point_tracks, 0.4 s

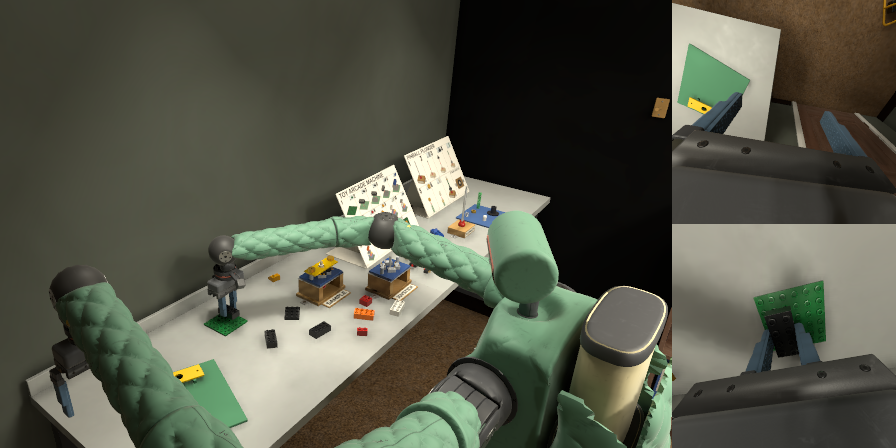R -335 266 1688, -2 90 43, -58 34 -74, 30. L -422 299 973, -2 91 42, -64 32 -70, 110. Base. Camera 1009, 2 -90 -43
0: (224.7, 275.1, 1.637)
1: (233.2, 304.7, 1.706)
2: (221.4, 312.1, 1.669)
10: (88.2, 334.7, 0.922)
11: (64.3, 409.5, 0.928)
12: (132.7, 370.9, 1.019)
base: (0.000, 0.000, 0.000)

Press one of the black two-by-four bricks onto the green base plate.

0: (224.8, 279.4, 1.644)
1: (232.0, 309.6, 1.709)
2: (223.1, 315.1, 1.682)
10: (88.2, 334.7, 0.923)
11: (64.2, 409.6, 0.928)
12: (132.6, 371.0, 1.019)
